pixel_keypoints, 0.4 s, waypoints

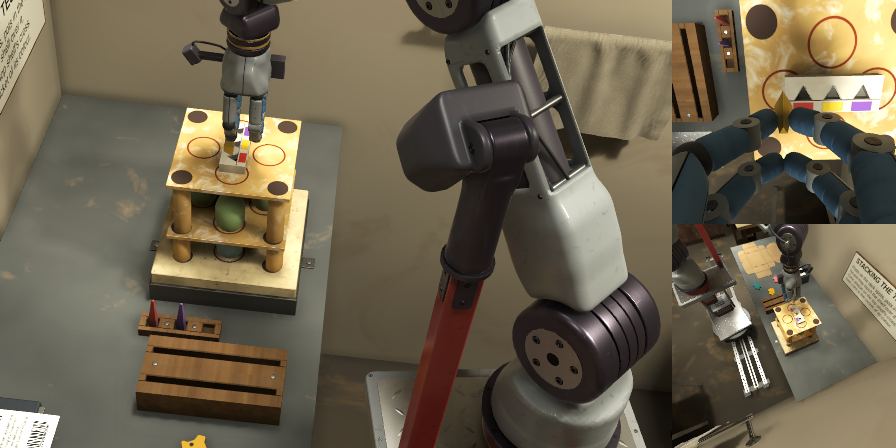R -136 -141 1485, -10 71 70, 6 -70 71, 6, tips 18 -11 147, 18 11 147, -18 6 146, -18 -7 146. Base. Camera 2054, 9 -70 -70

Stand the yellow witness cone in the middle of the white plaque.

R417244535414346535415334532t500504498i500495498m500498499r500502499 B500500500
